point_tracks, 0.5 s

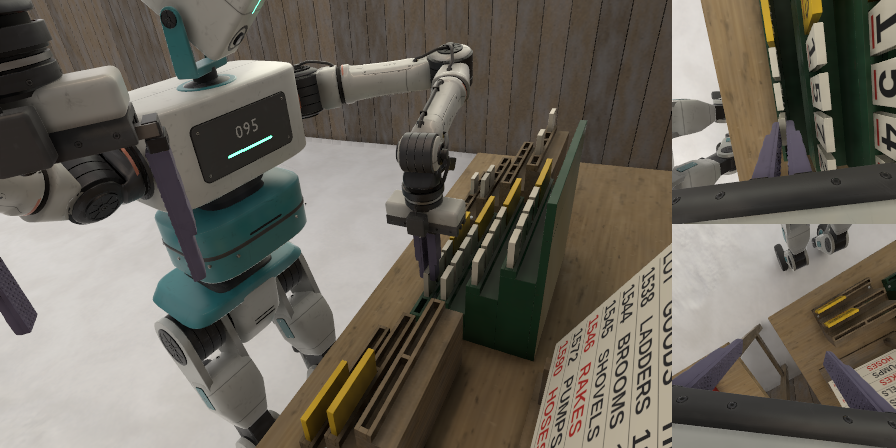R -188 53 369, 13 85 52, 93 -28 22, 128. L 180 91 848, 18 79 59, 85 18 -50, 9. Base. Camera 612, -13 -85 -52
0: (42.6, 153.6, 0.307)
1: (14.0, 315.3, 0.353)
2: (199.3, 260.1, 0.385)
10: (424.6, 220.9, 0.778)
11: (435.7, 272.0, 0.841)
12: (421.4, 268.5, 0.856)
base: (0.000, 0.000, 0.000)

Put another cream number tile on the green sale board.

10: (424.7, 225.9, 0.783)
11: (433.5, 275.6, 0.849)
12: (423.7, 273.2, 0.859)
